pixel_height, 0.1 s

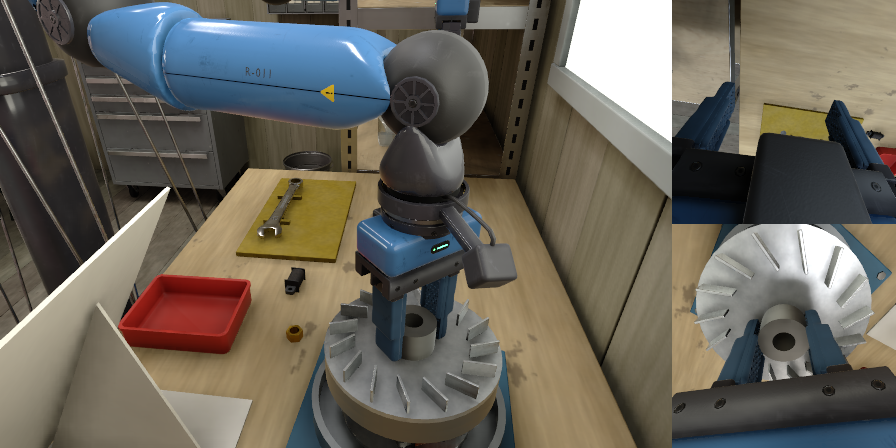R 64 300 313, 0 100 0, -86 0 -51, 42. L 193 171 839, 0 100 0, -16 0 -99, 94. Base. Camera 424, -1 50 86, 100 2 0

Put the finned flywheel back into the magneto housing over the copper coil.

R408338111500500501490 L443068254500500500500 B500500500
